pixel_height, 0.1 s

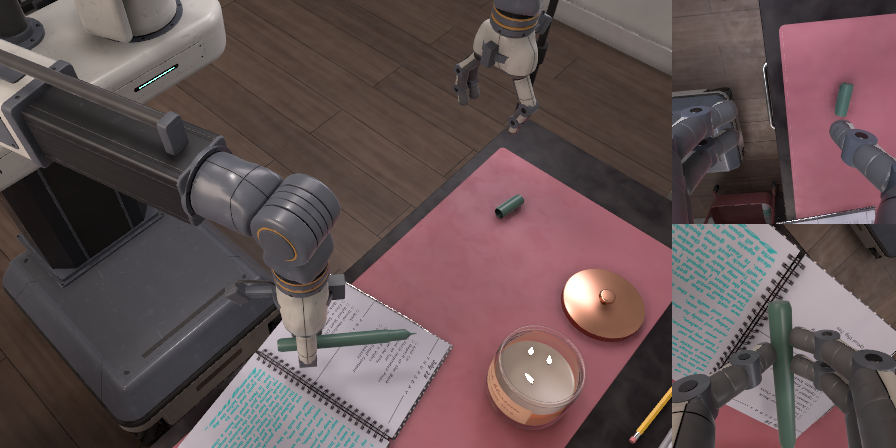R -37 717 355, 0 100 0, -8 0 100, 8, tips 0 -14 144, 12 11 146, -12 11 146. L 226 655 694, 0 100 0, 62 0 -79, 69, tips 0 43 145, 12 -42 147, -12 -42 147. Camera 796, 0 80 59, 100 0 0

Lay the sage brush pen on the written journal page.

R287357076500513501492t500522489i500482492m500481491 L490108141500500500501t500499500i500500500m500500500
